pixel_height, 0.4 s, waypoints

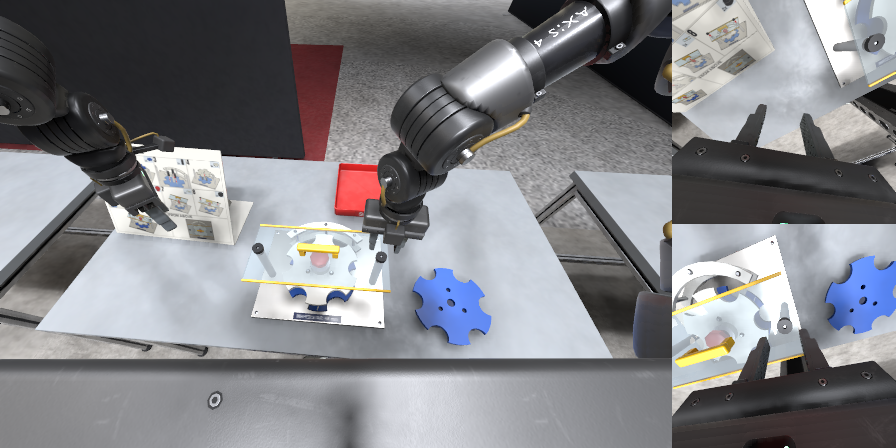R 107 425 247, 0 100 0, 99 0 -17, 42. L -366 380 293, -1 100 0, 64 1 -77, 48. Base. Head 0 54. Camera 638, 0 81 58, 100 0 0

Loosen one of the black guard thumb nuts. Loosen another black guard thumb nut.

R384244214500500500500 L242230231500500500494 B500500500
